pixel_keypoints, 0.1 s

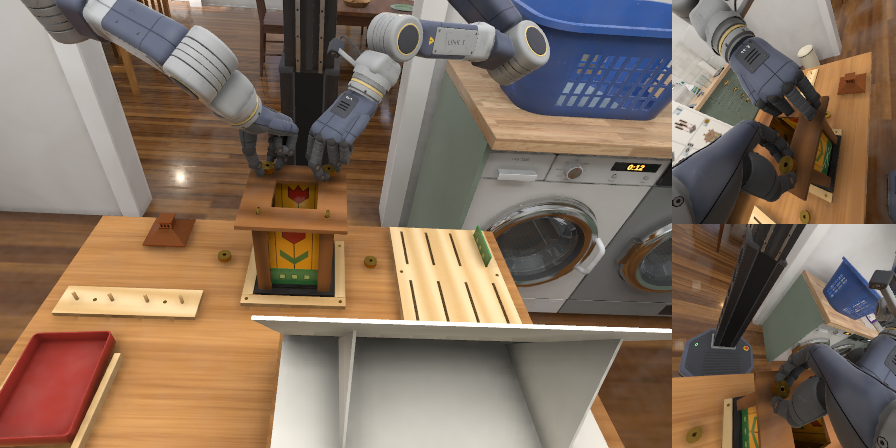R -123 -104 686, -6 75 66, 58 -52 63, 19, tips 15 30 123, 24 63 125, 6 63 124, -10 42 57, -22 41 51. L -12 -100 690, -6 74 67, 71 -44 55, 18, tips 15 -30 124, 24 -63 125, 6 -63 125, -10 -42 56, -22 -42 51. Base. Camera 577, 6 -74 -67

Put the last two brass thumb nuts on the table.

R426315498428415505434406493t502518494i498491497m500493497r500501499l500500500 L496319498496410494489419502t503480493i498511496m500507497r500500500l500500500 B500500500
